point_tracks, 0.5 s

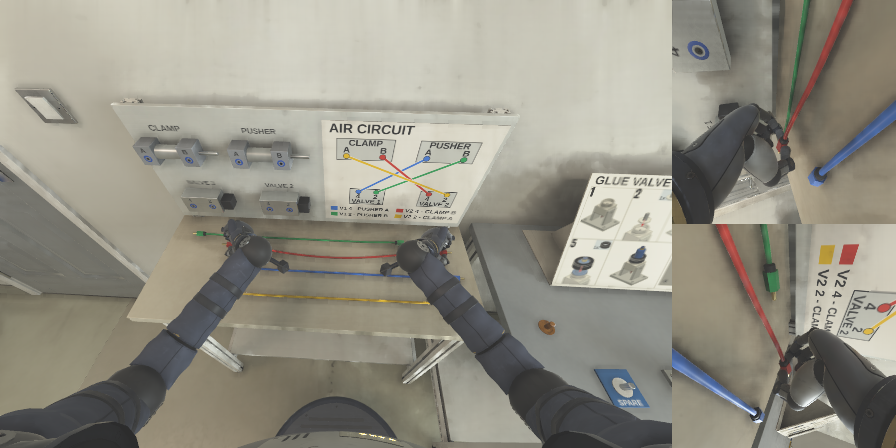R 315 85 746, 76 44 47, 5 -77 64, 3, tips 18 34 106, 19 58 108, 6 45 63, -10 41 57, -22 42 51. L -312 63 764, -76 38 53, -6 77 -64, 3, tips 18 -34 106, 19 -58 108, 6 -44 63, -10 -41 56, -22 -41 51. Base. Camera 652, 0 -64 -77
0: (419.7, 235.1, 0.690)
1: (446.4, 256.3, 0.739)
2: (444.7, 249.6, 0.753)
3: (0.018, 0.034, 0.106)
4: (0.019, 0.058, 0.108)
5: (0.006, 0.045, 0.063)
6: (-0.010, 0.041, 0.057)
7: (-0.022, 0.042, 0.051)
10: (252.3, 229.6, 0.700)
11: (226.6, 247.8, 0.756)
12: (229.1, 241.4, 0.771)
13: (0.018, -0.034, 0.106)
14: (0.019, -0.058, 0.108)
15: (0.006, -0.044, 0.063)
16: (-0.010, -0.041, 0.056)
17: (-0.022, -0.041, 0.051)
base: (0.000, 0.000, 0.000)

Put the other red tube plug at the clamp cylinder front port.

0: (417.6, 221.9, 0.648)
1: (445.8, 243.2, 0.701)
2: (443.3, 237.4, 0.715)
3: (0.019, 0.042, 0.102)
4: (0.020, 0.048, 0.102)
5: (0.006, 0.044, 0.063)
6: (-0.010, 0.042, 0.056)
7: (-0.021, 0.041, 0.051)
10: (242.2, 217.4, 0.641)
11: (215.9, 235.4, 0.703)
12: (219.6, 230.0, 0.716)
13: (0.019, -0.042, 0.102)
14: (0.020, -0.048, 0.102)
16: (-0.010, -0.043, 0.056)
17: (-0.022, -0.042, 0.051)
